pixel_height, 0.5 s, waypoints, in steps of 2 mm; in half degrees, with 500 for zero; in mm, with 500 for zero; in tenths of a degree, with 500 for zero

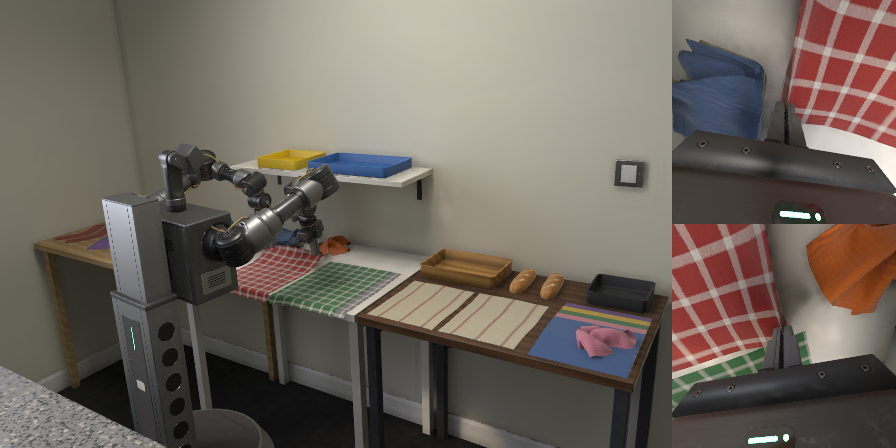R -124 792 2279, 15 97 21, 55 -25 80, 3. L -310 792 2406, 15 97 21, -55 26 -79, 3. Base. Camera 1645, -2 29 96, 100 6 0

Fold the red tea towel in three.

R316244439512500492502 L272237438512500492502 B500500500
